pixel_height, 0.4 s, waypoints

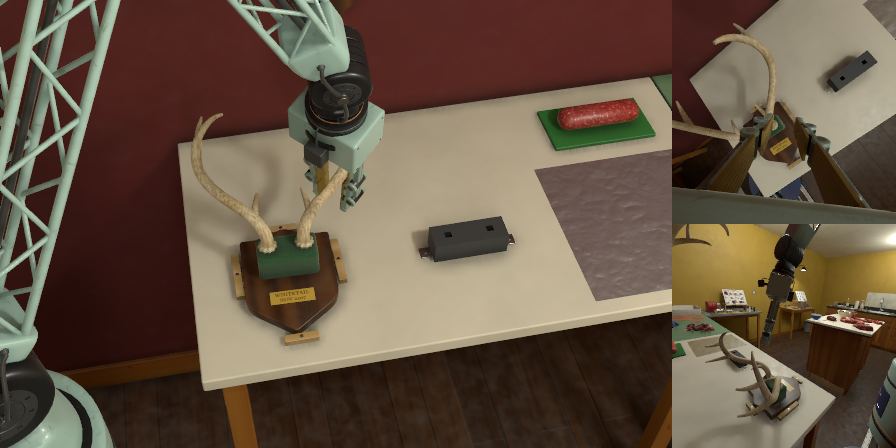R -25 1084 1037, -3 96 27, 82 18 -54, 42. Camera 1312, -2 75 66, 100 2 0

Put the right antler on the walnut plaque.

R340212230499500500500
